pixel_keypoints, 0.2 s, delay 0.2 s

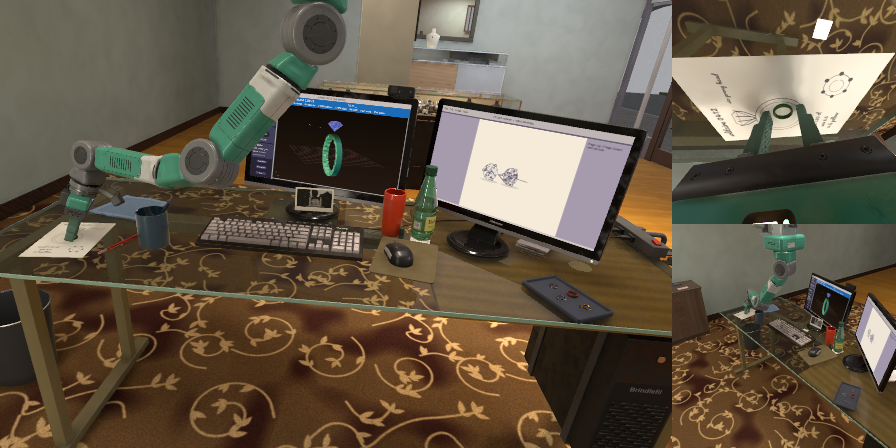R -698 24 1123, -41 87 26, 30 40 -87, 35. Base. Camera 528, 7 -92 -40

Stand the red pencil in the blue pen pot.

R250432481243489480240501487 B500500500
